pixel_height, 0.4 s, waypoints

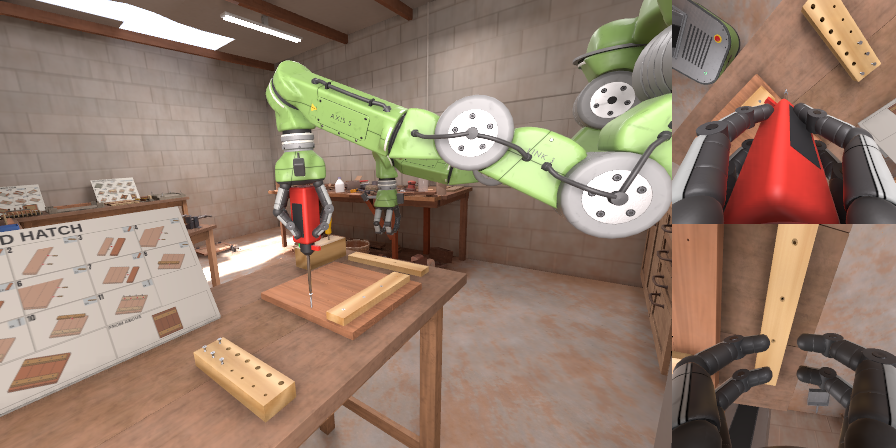R 158 256 980, 0 100 0, 46 0 89, 24, tips 18 -20 130, 18 20 131, -18 20 131, -18 -20 131. L -65 133 574, 2 100 1, -100 2 -7, 18, tips 21 16 144, 18 -18 145, -18 -17 145, -18 18 145. Base. Camera 364, -1 21 98, 100 6 0

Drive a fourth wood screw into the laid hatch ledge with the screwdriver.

R387233108500500500501t500500501i500501500m500500500r500500500 L358213235500500499485t497470483i499544472m499543471r499458473 B500500500
